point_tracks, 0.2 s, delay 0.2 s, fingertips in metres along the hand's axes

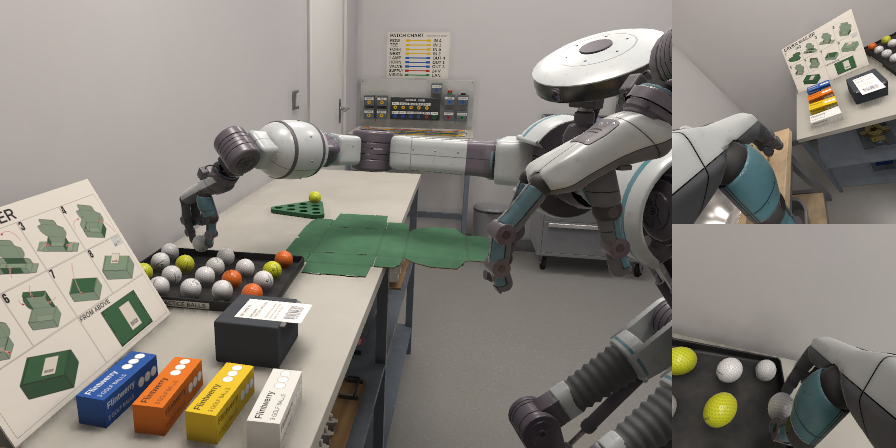R -326 33 1429, -1 96 27, -78 -18 59, 20, tips 22 30 153, 22 87 154, 9 54 86. L 241 45 637, -1 96 28, 98 -4 17, 119, tips 21 14 152, 30 -130 154, 6 -130 154. Base. Camera 494, 1 -96 -28
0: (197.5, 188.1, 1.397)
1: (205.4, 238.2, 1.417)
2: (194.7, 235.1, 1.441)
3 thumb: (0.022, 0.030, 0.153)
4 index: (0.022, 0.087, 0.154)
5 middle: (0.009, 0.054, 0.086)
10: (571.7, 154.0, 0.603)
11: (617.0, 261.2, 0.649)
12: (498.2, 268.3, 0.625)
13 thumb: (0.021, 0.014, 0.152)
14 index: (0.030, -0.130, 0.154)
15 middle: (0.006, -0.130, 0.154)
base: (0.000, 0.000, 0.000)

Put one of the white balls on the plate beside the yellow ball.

0: (220.2, 168.2, 1.465)
1: (225.8, 215.7, 1.491)
2: (219.0, 214.1, 1.506)
3 thumb: (0.022, 0.039, 0.151)
4 index: (0.024, 0.077, 0.152)
5 middle: (0.009, 0.054, 0.081)
10: (572.1, 152.7, 0.604)
11: (617.2, 259.8, 0.649)
12: (498.6, 266.8, 0.625)
